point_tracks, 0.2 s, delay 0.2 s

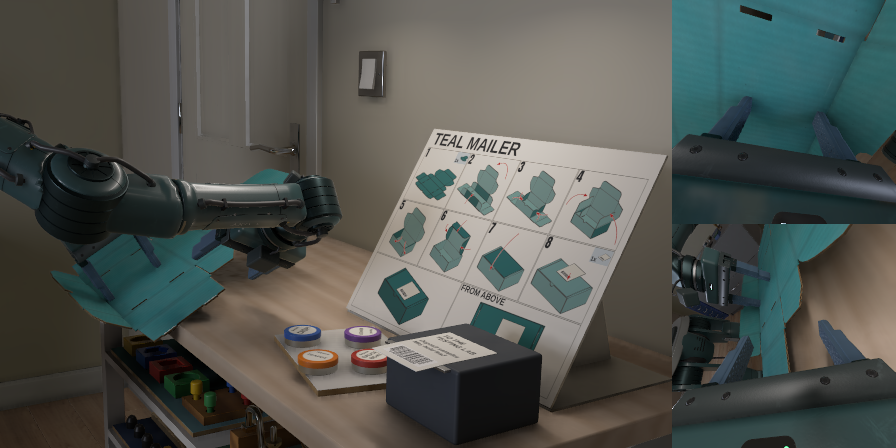R -158 54 1217, -63 38 68, 78 33 53, 85. L -331 84 1348, 42 80 42, -75 57 -34, 80. Base. Camera 1204, 1 -98 -18
0: (274.2, 229.4, 1.135)
1: (195.4, 248.7, 1.189)
2: (256.9, 270.8, 1.245)
10: (89.0, 215.1, 1.298)
11: (103.7, 293.7, 1.331)
12: (155.0, 257.1, 1.365)
base: (0.000, 0.000, 0.000)

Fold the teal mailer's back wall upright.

0: (265.5, 234.2, 1.163)
1: (188.9, 252.8, 1.217)
2: (249.3, 274.3, 1.273)
10: (90.1, 217.2, 1.299)
11: (104.3, 295.8, 1.332)
12: (155.7, 259.3, 1.366)
